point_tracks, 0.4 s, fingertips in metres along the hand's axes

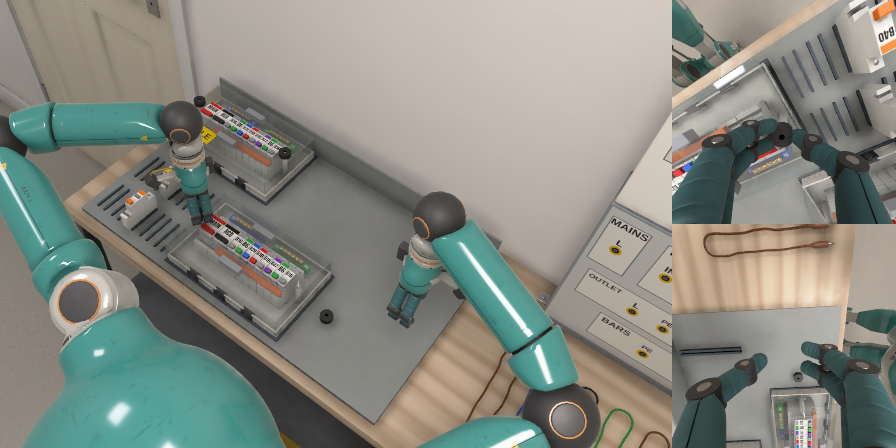R 128 132 1081, -6 60 80, -60 62 -51, 36, tips 0 -27 145, 12 27 147, -12 26 146. L -271 -28 1279, -5 61 79, -36 -75 56, 15, tips 0 16 145, 12 -15 146, -12 -17 146. Base. Camera 1126, 6 -59 -80
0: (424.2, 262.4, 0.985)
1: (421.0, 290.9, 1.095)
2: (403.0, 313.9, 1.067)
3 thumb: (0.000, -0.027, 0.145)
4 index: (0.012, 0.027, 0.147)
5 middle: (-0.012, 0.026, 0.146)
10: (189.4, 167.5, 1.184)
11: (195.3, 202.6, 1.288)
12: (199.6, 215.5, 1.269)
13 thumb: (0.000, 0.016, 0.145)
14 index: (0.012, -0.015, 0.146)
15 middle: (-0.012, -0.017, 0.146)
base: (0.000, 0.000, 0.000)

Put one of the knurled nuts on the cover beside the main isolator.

0: (410.8, 262.6, 1.001)
1: (410.1, 288.0, 1.114)
2: (389.6, 316.2, 1.079)
3 thumb: (0.000, -0.033, 0.145)
4 index: (0.012, 0.032, 0.147)
5 middle: (-0.012, 0.032, 0.146)
10: (189.5, 167.6, 1.185)
11: (195.3, 202.6, 1.289)
12: (199.6, 215.4, 1.270)
13 thumb: (0.000, 0.017, 0.145)
14 index: (0.012, -0.016, 0.146)
